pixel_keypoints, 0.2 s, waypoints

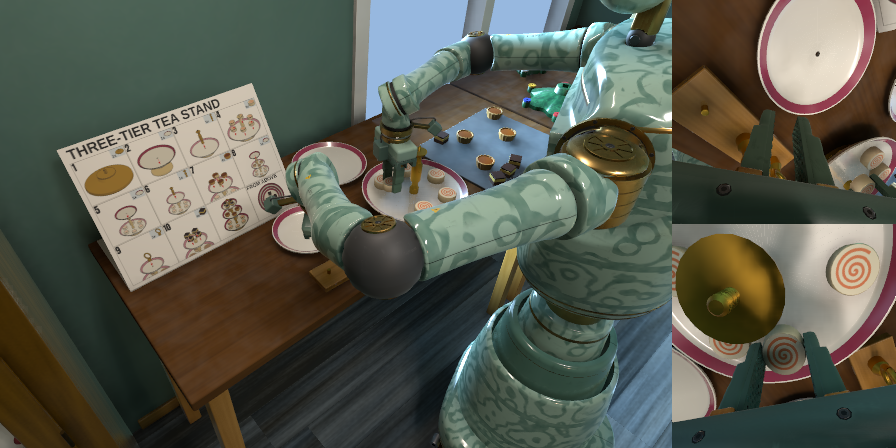R 128 -96 1094, 1 74 67, 38 62 -69, 35. L -22 10 984, 8 40 91, 15 -91 39, 18. Base. Camera 752, 0 -74 -67

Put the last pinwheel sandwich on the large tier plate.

R558389502548446499560463505 L482467500 B500500500
